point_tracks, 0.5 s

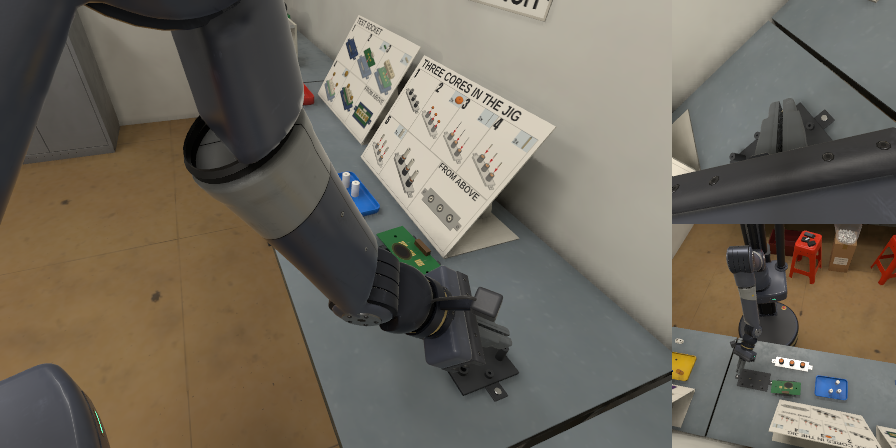R 214 148 476, 82 38 43, -4 79 -61, 2. Base. Camera 516, 3 -76 -64
0: (433.1, 310.9, 0.425)
1: (495.6, 327.6, 0.483)
2: (499.5, 344.3, 0.469)
base: (0.000, 0.000, 0.000)

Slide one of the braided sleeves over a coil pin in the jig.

0: (357.9, 261.4, 0.459)
1: (419.5, 277.9, 0.527)
2: (423.9, 289.4, 0.514)
